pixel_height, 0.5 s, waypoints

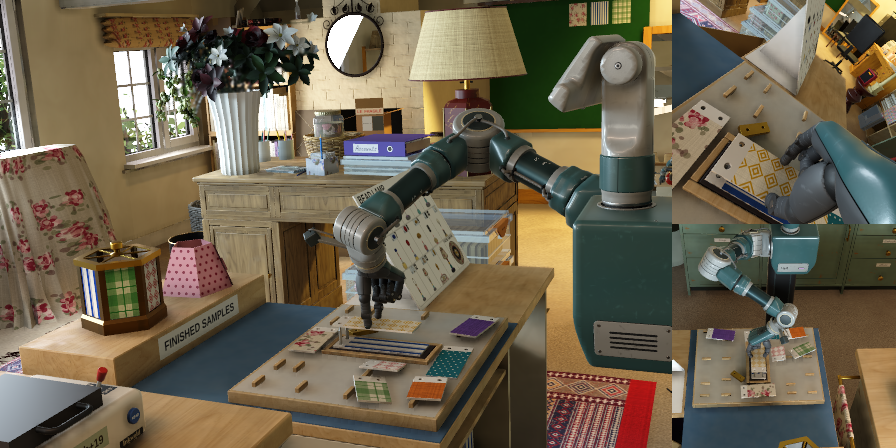R 41 507 1490, -5 100 2, 40 0 92, 23, tips 15 21 125, 15 73 126, 6 45 62, -10 42 56, -22 42 51. Camera 597, -1 21 98, 100 6 0

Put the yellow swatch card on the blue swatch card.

R372318085500500500485t501518496i502482496m500500500r500500500l501500500
